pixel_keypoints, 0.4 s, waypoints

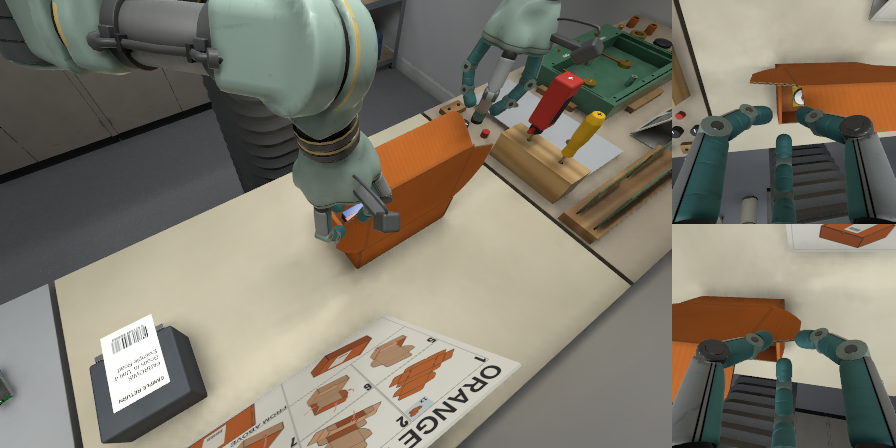R 14 -11 433, 14 46 88, -99 12 9, 27, tips 0 -22 147, 19 11 146, -19 11 146. L 233 -187 499, -10 64 76, -44 66 -61, 28, tips 0 22 147, 19 -11 147, -19 -11 147. Base. Camera 578, 1 -55 -84

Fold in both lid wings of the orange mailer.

R492395516523475512487482513t500499500i500500500m500500500 L701250572654368566657350558t500500500i500500499m500500500 B500500500
